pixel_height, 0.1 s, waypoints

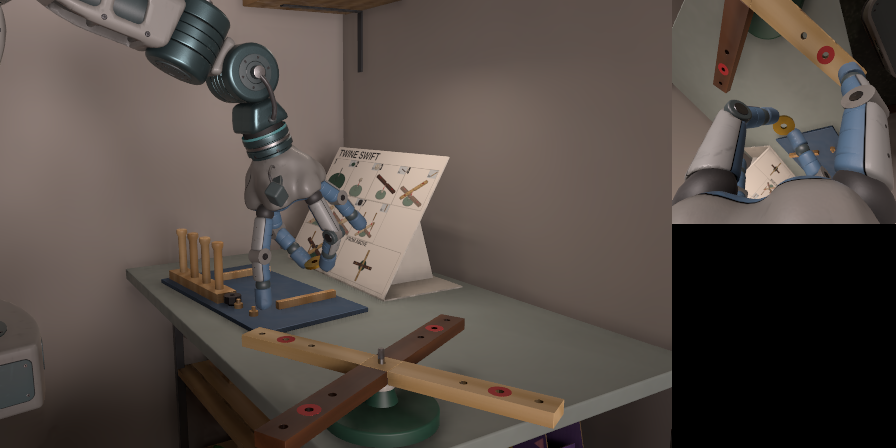R -32 196 842, 31 93 22, -71 7 70, 23, tips 0 -22 156, 97 0 156, 0 20 156, -100 0 154. Camera 353, 0 17 98, 100 1 0

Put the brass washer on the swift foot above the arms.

R375299139488566541486t500505498i500500500m500490495r502500501
